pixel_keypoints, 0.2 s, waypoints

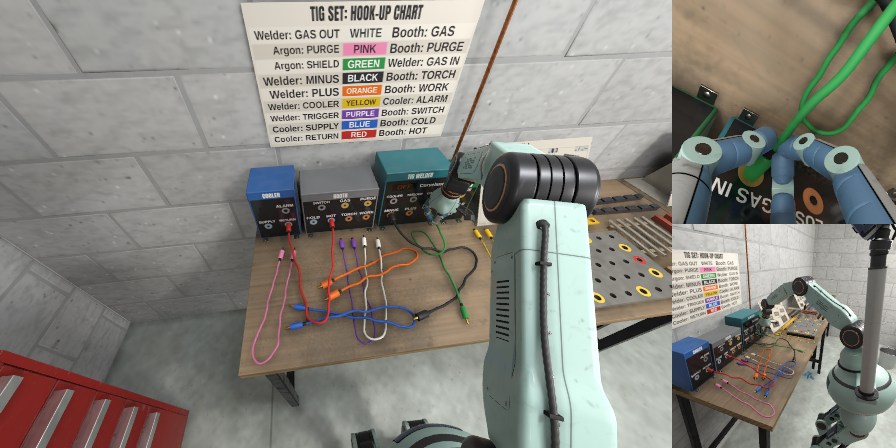R 344 -16 872, -4 54 84, -99 12 -12, 2, tips 0 -15 146, 1 2 145, -9 4 143. Base. Head -8 46. Camera 685, 0 -69 -72

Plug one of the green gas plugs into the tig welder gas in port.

R610461484602491488590494484t500493500i520510501m490507503 B500500500 E502500
